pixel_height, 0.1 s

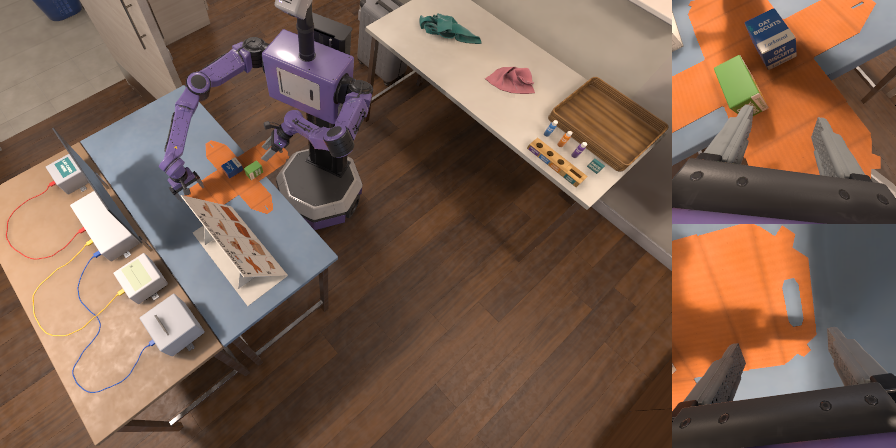R -597 1534 906, 3 100 2, -77 4 -64, 94. L -291 1516 1098, -67 71 -24, -8 25 96, 68. Base. Camera 1574, 1 90 44, 100 -1 0

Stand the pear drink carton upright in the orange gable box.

R189191039500500500501 L264154058501483518500 B500500500
